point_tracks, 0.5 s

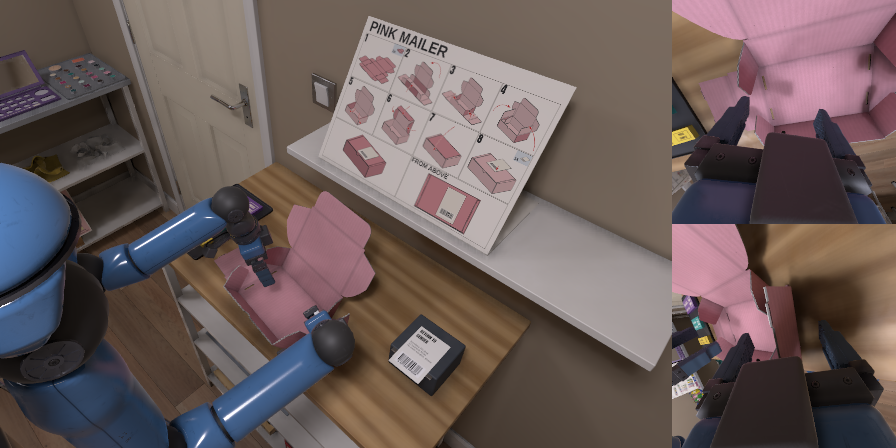R -28 237 1028, -10 16 98, 53 84 -8, 94. L -174 96 1134, 18 61 77, 31 71 -63, 94. Base. Camera 1808, 0 -72 -70
0: (326.9, 336.6, 0.910)
1: (308.4, 309.8, 1.033)
2: (336.2, 354.9, 1.024)
10: (246.1, 233.6, 1.041)
11: (267.6, 281.9, 1.098)
12: (257.5, 245.6, 1.170)
base: (0.000, 0.000, 0.000)

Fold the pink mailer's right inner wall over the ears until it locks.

0: (329.8, 345.7, 0.921)
1: (309.0, 311.1, 1.036)
2: (333.7, 356.1, 1.042)
10: (241.1, 219.9, 1.061)
11: (242.4, 271.3, 1.115)
12: (264.3, 236.0, 1.183)
